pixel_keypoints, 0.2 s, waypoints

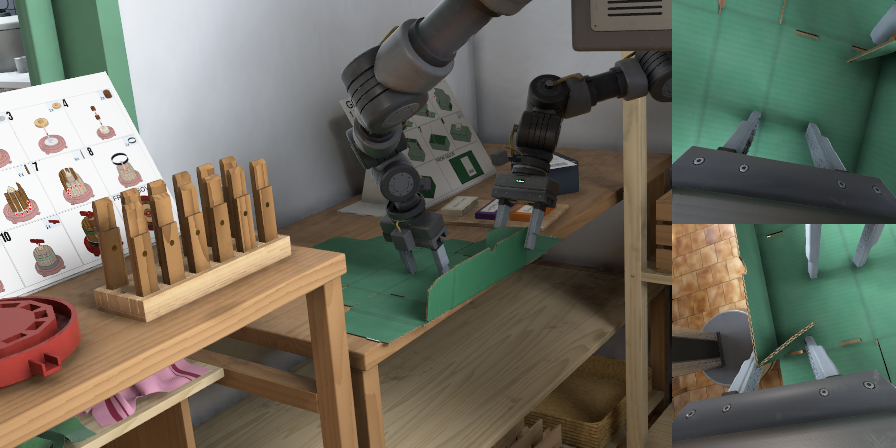R 326 31 1723, -24 96 -11, -75 -11 66, 56. L 168 83 1716, 32 80 51, 75 12 -66, 64. Base. Camera 1331, -10 -95 -28

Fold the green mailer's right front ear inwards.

R684435489682532494658527484 L573495501611580499572568501 B500500500
